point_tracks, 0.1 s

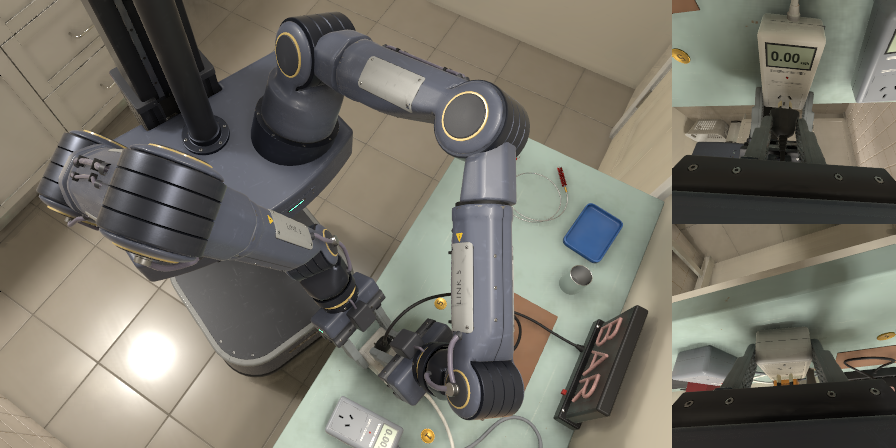R 65 204 854, 47 73 50, 68 -66 32, 60. L 78 190 793, -42 0 91, -68 66 -31, 28. Base. Camera 884, 0 -44 -90
0: (340.1, 297.6, 0.794)
1: (357.9, 362.3, 0.841)
2: (389.2, 327.2, 0.866)
10: (430.3, 364.1, 0.683)
11: (375.0, 356.4, 0.785)
12: (395.0, 333.8, 0.800)
base: (0.000, 0.000, 0.000)

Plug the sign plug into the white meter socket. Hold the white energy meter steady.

0: (340.0, 297.7, 0.794)
1: (359.8, 360.2, 0.842)
2: (387.3, 329.4, 0.864)
10: (431.0, 366.5, 0.686)
11: (381.8, 350.8, 0.793)
12: (390.2, 341.4, 0.799)
